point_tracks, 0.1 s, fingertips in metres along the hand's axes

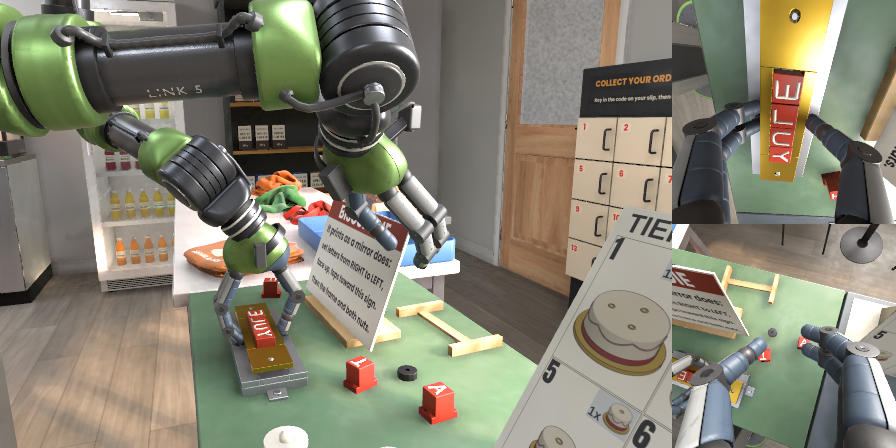R 75 21 539, 45 72 52, 63 16 -76, 38, tips 0 -28 146, 12 27 146, -12 27 147. L -108 148 707, 1 98 21, 95 -7 29, 46, tips 0 31 145, 12 -32 146, -12 -32 146. Base. Camera 328, -2 -98 -21
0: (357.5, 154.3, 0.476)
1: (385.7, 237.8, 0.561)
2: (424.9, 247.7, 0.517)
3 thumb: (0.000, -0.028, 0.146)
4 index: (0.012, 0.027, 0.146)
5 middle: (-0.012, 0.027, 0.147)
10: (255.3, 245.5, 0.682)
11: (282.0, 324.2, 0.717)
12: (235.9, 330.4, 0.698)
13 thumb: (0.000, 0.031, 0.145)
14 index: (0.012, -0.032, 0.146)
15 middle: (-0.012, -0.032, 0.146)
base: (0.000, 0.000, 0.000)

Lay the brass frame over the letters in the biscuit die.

0: (360.4, 159.3, 0.480)
1: (388.9, 242.9, 0.562)
2: (427.2, 253.5, 0.518)
3 thumb: (0.000, -0.028, 0.145)
5 middle: (-0.012, 0.027, 0.146)
10: (256.0, 246.4, 0.683)
11: (277.0, 325.7, 0.715)
12: (240.8, 330.3, 0.700)
13 thumb: (0.000, 0.030, 0.145)
14 index: (0.012, -0.031, 0.146)
15 middle: (-0.012, -0.031, 0.146)
